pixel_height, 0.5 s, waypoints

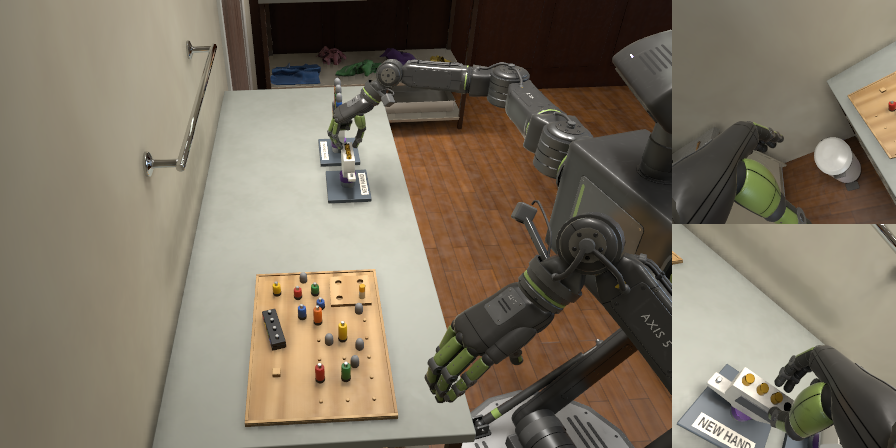R 22 811 1412, -4 100 0, -100 -4 -8, 26, tips 15 26 124, 24 67 125, 6 67 125, -10 41 65, -22 40 59. L 173 613 491, 0 100 0, 96 0 28, 96, tips 15 12 123, 21 -106 124, 4 -106 125, -13 -107 122, -28 -104 102. Base. Camera 949, -1 61 79, 100 1 0

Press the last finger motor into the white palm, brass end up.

R348146168500500499502t500499500i500501500m500501500r500500500l501499501 L475367336 B500500500
